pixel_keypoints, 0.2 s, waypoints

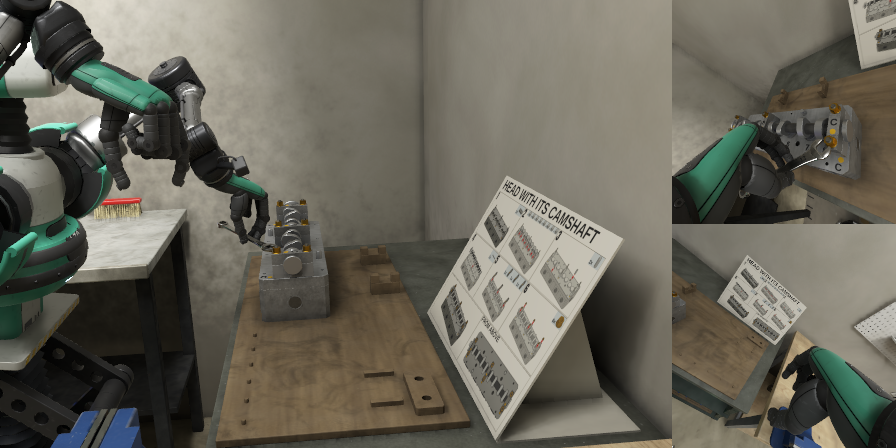R -215 -55 732, 5 97 26, 100 -6 5, 30, tips 15 16 125, 15 78 126, 6 44 74, -10 40 66, -22 39 59. L -166 22 1214, -2 94 34, -67 24 -70, 9, tips 13 -35 125, 23 -58 125, 5 -59 125, -10 -43 56, -22 -42 51. Base. Camera 1341, -5 -97 -26

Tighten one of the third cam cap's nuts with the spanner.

R302269500291429500339426500t500500500m500500500r500500500l500500500 L412425501411516504419513499t503480493i499508497m500510495r500500500l500500500 B500500500
